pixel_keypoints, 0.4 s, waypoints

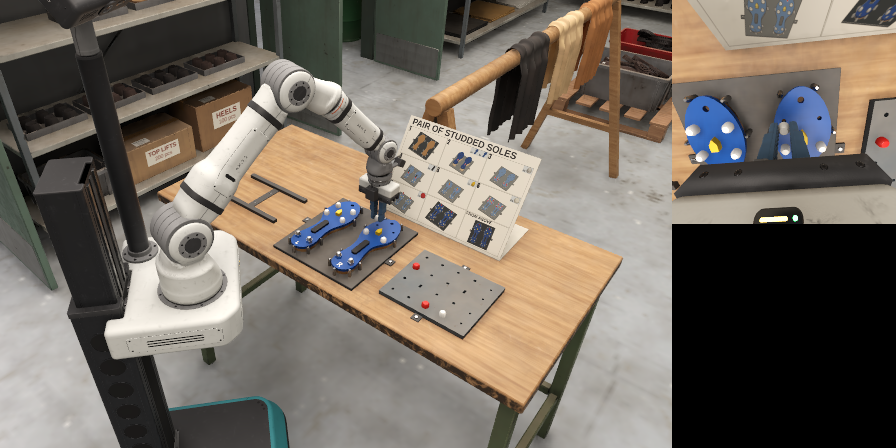R 122 -25 1663, 1 80 60, 77 38 -52, 15. Base. Camera 1022, 0 -80 -59

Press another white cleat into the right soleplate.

R542442507538492504543495509 B500500500
